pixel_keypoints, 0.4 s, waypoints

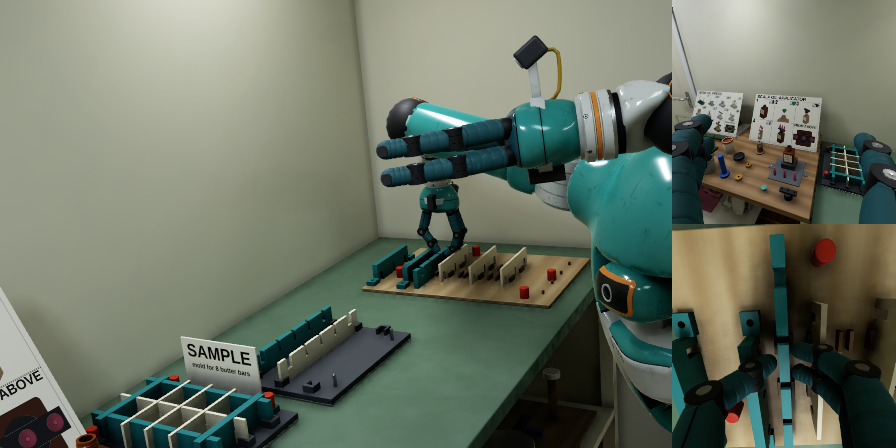R 238 55 1830, 11 96 26, 85 4 -53, 13, tips 0 -15 145, 12 15 146, -12 14 146. L 66 -64 742, -96 12 25, 22 -19 96, 126, tips 0 75 145, 12 -74 147, -12 -74 147. Base. Camera 1394, -11 -96 -25

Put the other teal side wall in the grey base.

R601458500600535499611536501t500501500i500496500m500499500 L707364500
